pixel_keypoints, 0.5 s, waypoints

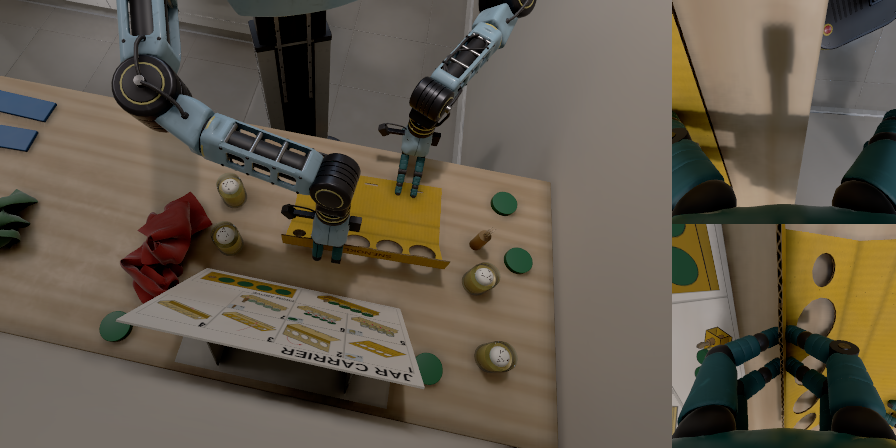R -14 48 764, -6 51 86, 15 -85 51, 0, tips 19 -6 125, 19 7 128, -19 6 127, -19 -6 126. L 181 -151 943, -5 45 89, 16 -88 45, 112, tips 19 95 113, 19 -97 110, -19 -97 110, -19 90 116. Base. Camera 1648, 4 -39 -92

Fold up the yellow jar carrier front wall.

R502424491496498472498487476t500509496i500481489m500475483r500521487 L580370508571380507567445517t500500500i500510508m500510508r500504496 B500500500
